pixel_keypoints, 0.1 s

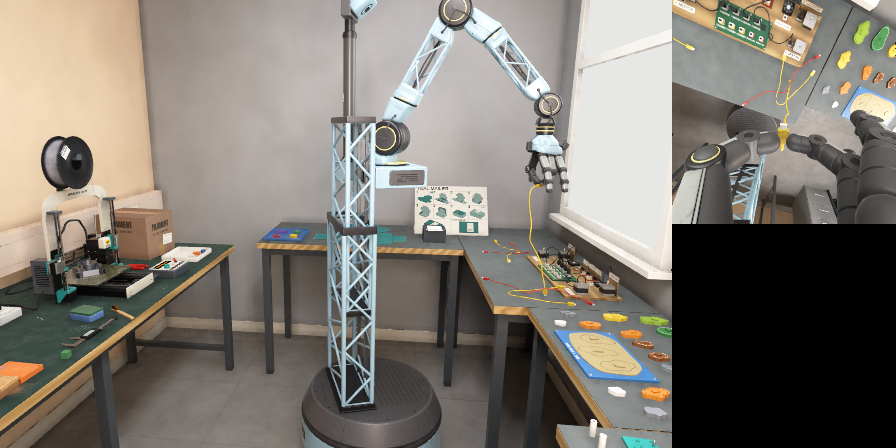R 739 -145 1667, -2 98 19, 20 19 -96, 6, tips 0 -17 159, 30 95 176, 0 13 160, -30 95 176. Base. Camera 635, 0 -98 -21

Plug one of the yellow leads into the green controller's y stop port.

R706381497701432496704432502t500509495i500500499m500487493r500500499 B500500500
